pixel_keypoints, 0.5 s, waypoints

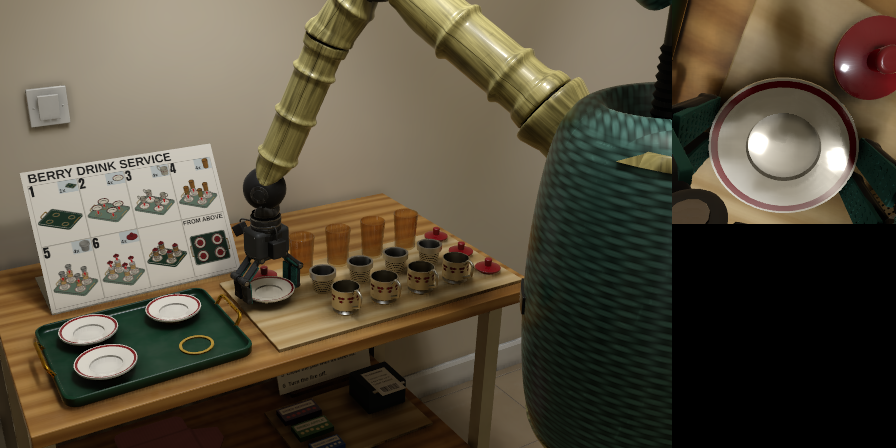R -144 140 1654, 0 92 40, 78 -24 57, 108. Base. Camera 809, 0 -92 -39

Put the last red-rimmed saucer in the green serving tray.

R412491462389585464439561463 B500500500
